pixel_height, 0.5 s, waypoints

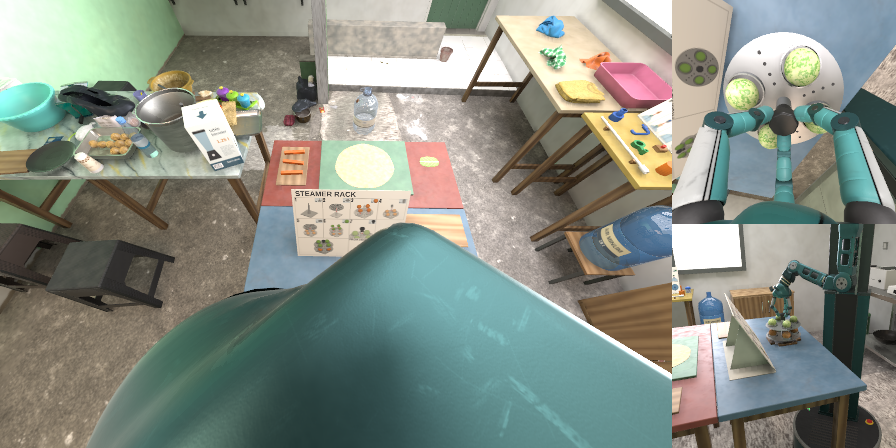R 167 767 196, 0 100 -1, -13 -1 -99, 29, tips 0 -23 151, 19 11 151, -20 12 151. Base. Head -52 62. Camera 914, 0 88 47, 100 0 0

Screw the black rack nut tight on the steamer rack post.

R385279148500528500503t500498500i501500500m499501500 B500500500 E501500
